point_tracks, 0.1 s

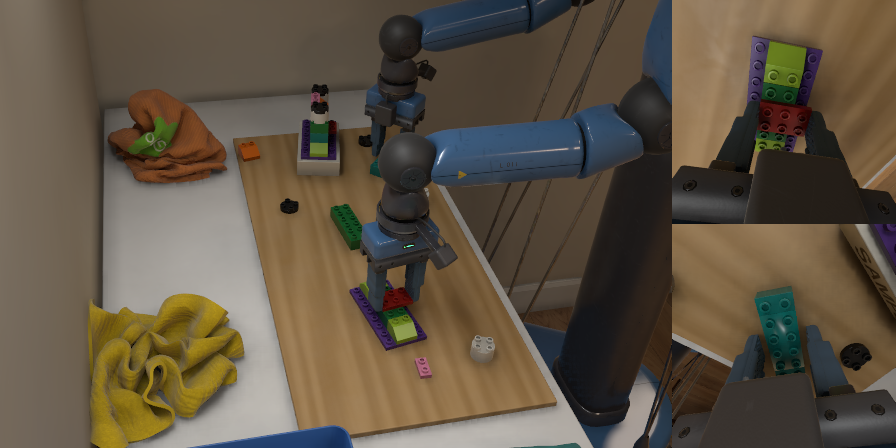R 100 -131 1474, -4 79 61, -86 -34 39, 44. L 83 100 1150, -4 79 61, 92 -21 33, 47. Base. Camera 825, 4 -79 -61
0: (395.3, 92.5, 1.401)
1: (405.4, 156.4, 1.462)
2: (374.7, 145.8, 1.487)
10: (400.1, 226.5, 1.077)
11: (414.0, 287.6, 1.161)
12: (371.7, 298.9, 1.139)
base: (0.000, 0.000, 0.000)

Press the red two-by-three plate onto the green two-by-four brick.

0: (395.2, 92.6, 1.401)
1: (405.3, 156.6, 1.462)
2: (374.6, 146.0, 1.487)
10: (399.8, 226.6, 1.077)
11: (410.7, 288.6, 1.159)
12: (374.6, 298.2, 1.140)
